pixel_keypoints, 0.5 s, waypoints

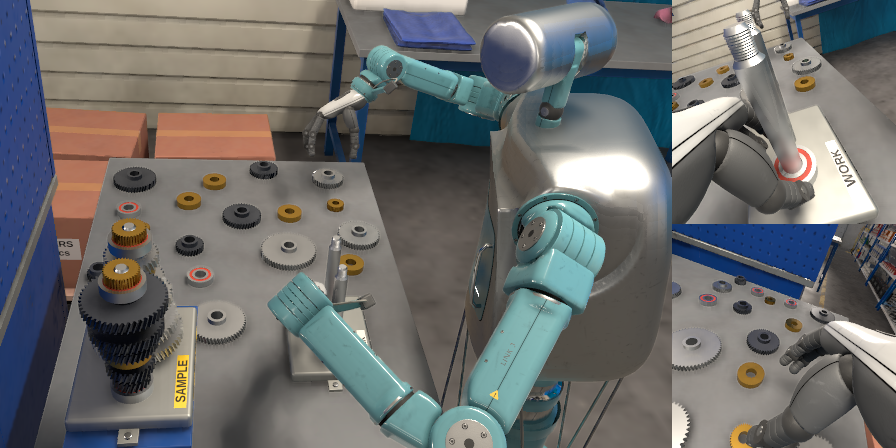R -8 -158 1546, -7 98 17, -99 -6 -9, 75, tips 15 2 125, 21 92 126, 4 92 125. L -6 177 1172, 31 69 65, 30 58 -76, 26, tips 18 -19 124, 18 -75 125, 7 -45 62. Base. Camera 879, 10 -82 -57

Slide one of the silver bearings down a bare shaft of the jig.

R499307500518393500472388500t500500500i500500500m500500500 L471609515498685519492666509t507461485i503538485m500500500 B500500500
